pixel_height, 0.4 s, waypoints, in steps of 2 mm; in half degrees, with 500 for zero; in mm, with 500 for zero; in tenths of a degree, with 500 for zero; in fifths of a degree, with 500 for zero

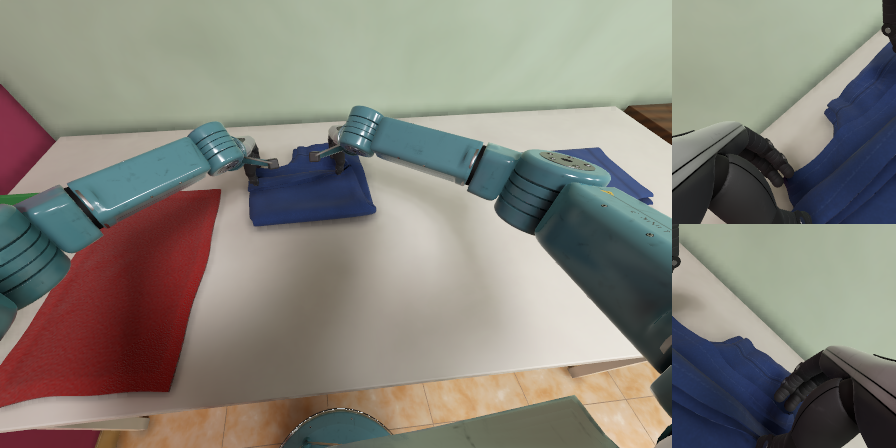R 1 438 544, -7 98 18, -16 -19 97, 38, tips 15 21 124, 21 73 125, 4 73 125. L -200 443 510, 0 98 19, 16 19 -97, 38, tips 15 -20 124, 21 -73 125, 4 -74 125. Base. Head -10 52. Camera 1288, 0 79 62, 100 0 0

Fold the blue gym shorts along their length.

R336160429510500502515t501490500i500510500m500509500 L254171427510500502514t501509500i500491500m500491500 B500500500
